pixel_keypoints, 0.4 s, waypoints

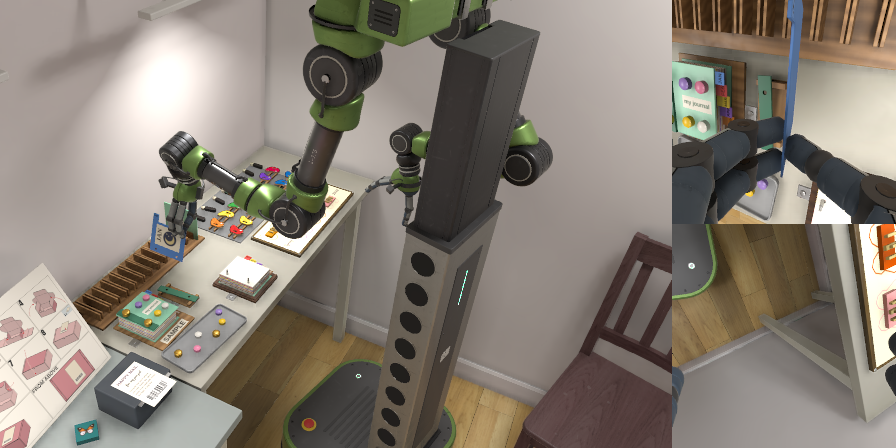R 157 -59 1879, -39 56 73, -68 -71 18, 126, tips 0 -75 146, 12 74 147, -12 74 147. L -410 19 1656, -24 94 26, 36 -16 92, 0, tips 0 8 145, 12 -7 146, -12 -6 146. Base. Camera 1179, 8 -80 -59

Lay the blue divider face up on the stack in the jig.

R570433500568495500534444500i500500500m500500500 L406460540389522509386518504t500491496i500507497m500507497
